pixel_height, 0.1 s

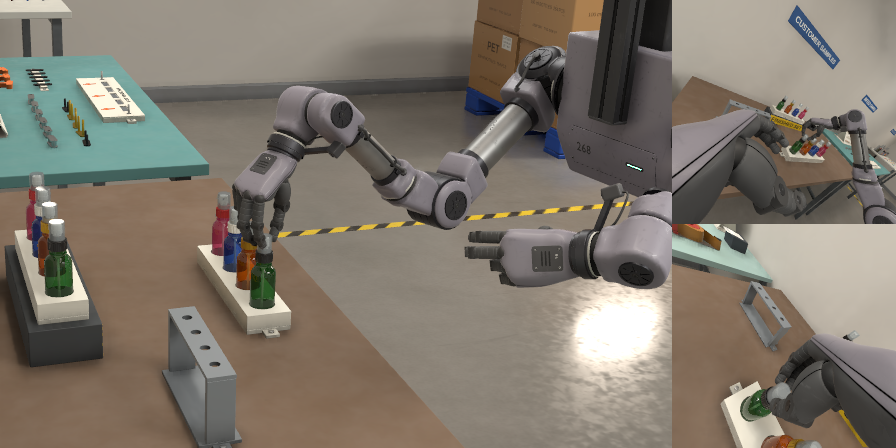R -82 634 1632, 0 100 0, -62 0 -78, 17, tips 15 29 124, 22 61 125, 5 61 125, -11 40 63, -27 37 57. L 263 536 1406, -25 34 90, 96 0 27, 63, tips 15 -8 125, 24 -86 125, 5 -86 126, -11 -40 66, -27 -38 59. Base. Camera 787, 2 35 94, 100 -5 0

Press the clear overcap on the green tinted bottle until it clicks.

R264235156500500500485t502515496i499491497m500492497r500500498l500500498 L500242251500500500499t500500500i500499500m500500500r500499500l500500499
